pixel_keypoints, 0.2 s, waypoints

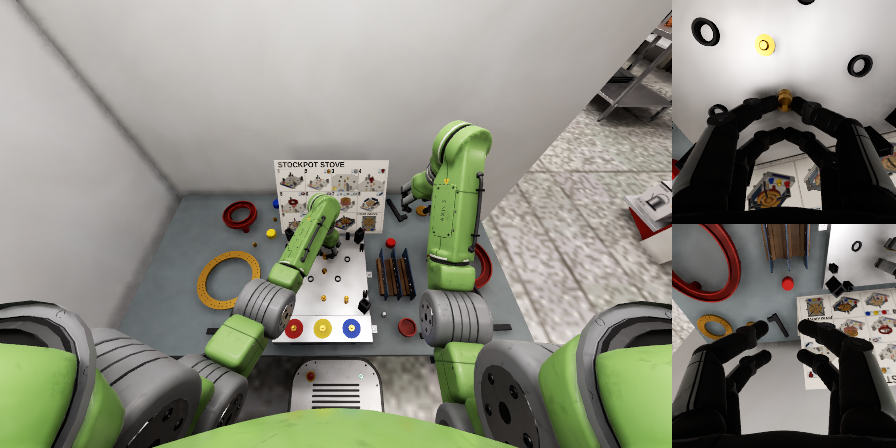R 231 -57 657, 2 32 95, -100 -6 4, 30, tips 18 -23 146, 18 23 147, -18 23 147, -18 -23 147. L -35 99 868, 0 57 82, -94 -29 20, 10, tips 18 13 146, 18 -12 147, -18 -4 143, -18 7 143. Base. Head 0 55. Camera 827, 0 -57 -82

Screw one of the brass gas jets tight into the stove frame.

R596438500591469500570468500t500500501i500500500m500500500r500500500 L490514495490537497493543495t500485493i500521489m500513494r500487493 B500500500
